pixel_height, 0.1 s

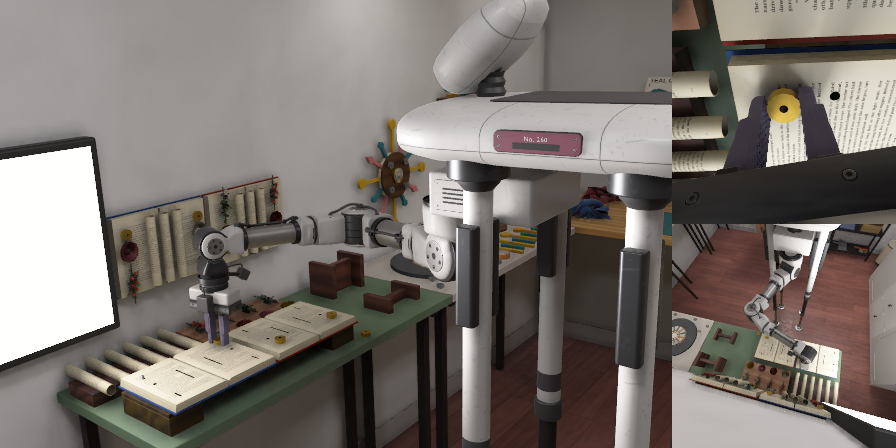R -297 637 1498, -1 100 -1, 87 0 -50, 24. Base. Camera 723, -1 25 97, 100 5 0

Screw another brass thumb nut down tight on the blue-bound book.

R218337086500560499495 B500500500
